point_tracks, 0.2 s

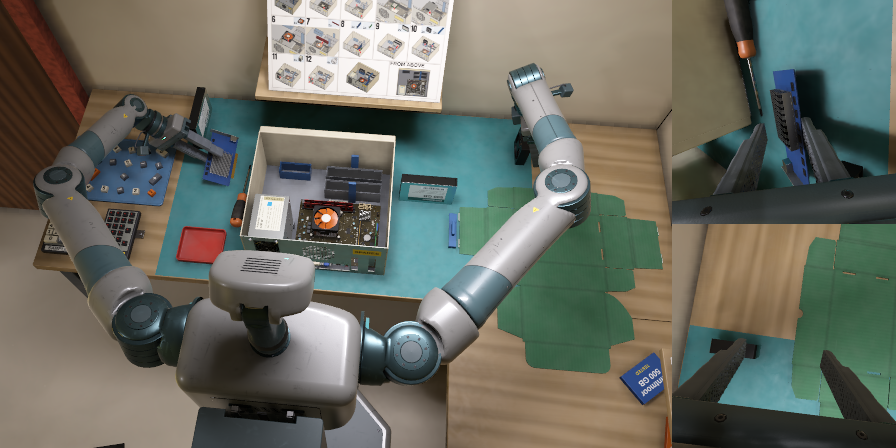R 520 -203 1647, 35 45 82, -9 89 -45, 96. L -346 -193 1789, 72 37 59, -69 26 67, 45. Base. Camera 2401, -1 -45 -89
0: (531.2, 117.3, 1.549)
1: (534.6, 126.3, 1.673)
2: (536.7, 163.5, 1.621)
10: (175.2, 135.0, 1.719)
11: (205.6, 158.3, 1.811)
12: (218.6, 150.5, 1.768)
base: (0.000, 0.000, 0.000)

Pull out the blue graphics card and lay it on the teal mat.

0: (531.3, 117.4, 1.549)
1: (534.7, 126.3, 1.673)
2: (536.8, 163.5, 1.621)
10: (170.8, 135.3, 1.722)
11: (201.3, 158.4, 1.815)
12: (214.2, 150.7, 1.771)
